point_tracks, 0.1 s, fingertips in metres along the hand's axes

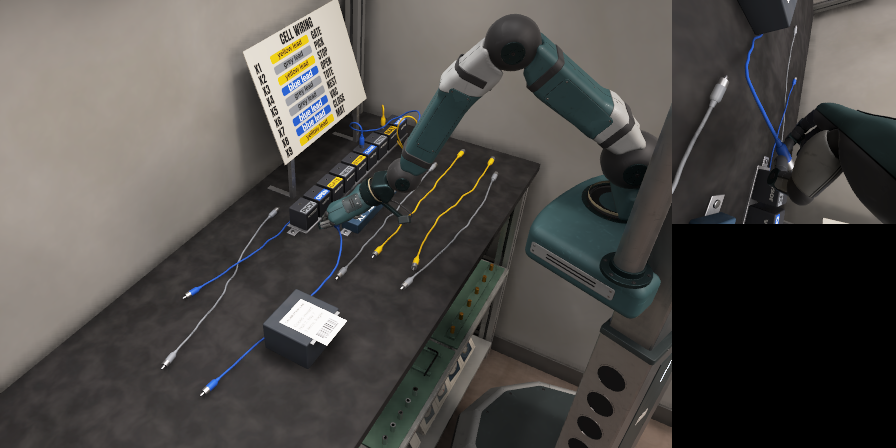R -7 -2 1489, -29 26 92, -88 30 -36, 1, tips 18 34 106, 19 57 107, 6 45 63. Base. Camera 1027, 0 -77 -63
0: (347.4, 207.5, 1.379)
1: (335.9, 220.6, 1.493)
2: (327.9, 223.3, 1.485)
3 thumb: (0.018, 0.034, 0.106)
4 index: (0.019, 0.057, 0.107)
5 middle: (0.006, 0.045, 0.063)
base: (0.000, 0.000, 0.000)

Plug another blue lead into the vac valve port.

0: (344.3, 188.7, 1.323)
1: (331.9, 206.0, 1.436)
2: (324.2, 208.3, 1.428)
3 thumb: (0.020, 0.051, 0.097)
4 index: (0.022, 0.042, 0.098)
